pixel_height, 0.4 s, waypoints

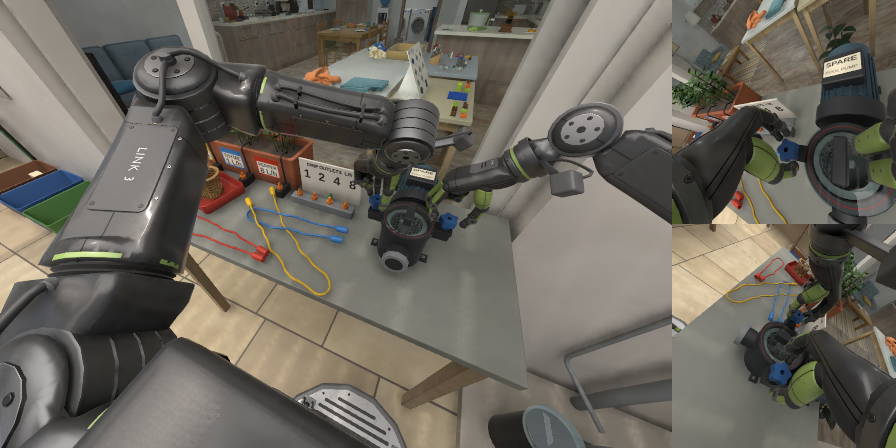R 236 329 332, 0 100 -1, -89 1 45, 41, tips 14 18 124, 23 75 125, 6 75 125, -10 41 66, -22 39 60. L 95 327 398, 1 100 -1, 19 -1 -98, 41, tips 15 -19 124, 24 -75 126, 6 -75 126, -10 -40 66, -21 -39 59. Base. Head 24 46. Camera 480, 0 72 69, 100 0 0

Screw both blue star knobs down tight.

R449218151500432500473t501512500i500488500m500488500r500500500l500500500 L377197153500433501473t500491500i500509500m500510500l500500500 B500500500
